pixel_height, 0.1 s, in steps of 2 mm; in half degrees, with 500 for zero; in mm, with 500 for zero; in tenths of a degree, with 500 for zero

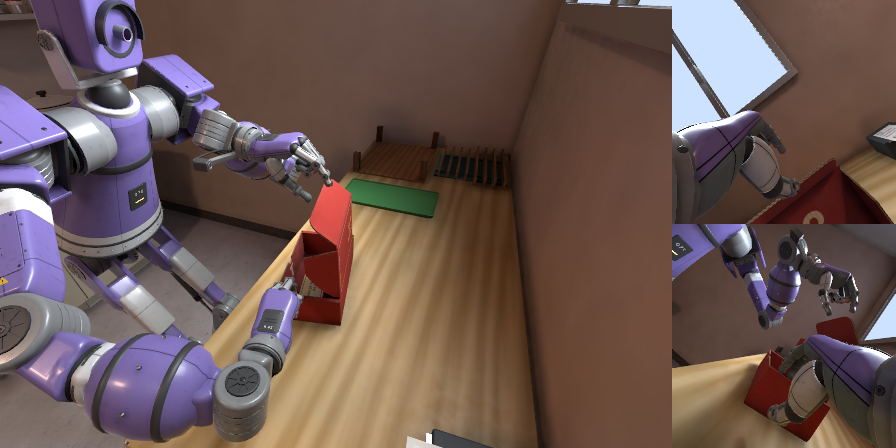R -108 486 387, 11 77 63, 12 -64 76, 50, tips 15 14 125, 24 79 125, 6 79 125, -10 40 66. L -43 272 488, 63 75 -22, -70 67 27, 27, tips 15 -18 124, 15 -76 125, 6 -44 75, -10 -40 66. Base. Camera 1372, -1 59 81, 100 2 0

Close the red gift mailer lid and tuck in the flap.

R285314437497501502485t500500500i500499500m499480495r500500500 L325185551512510527499t500500500i500500500m500499500r500500500
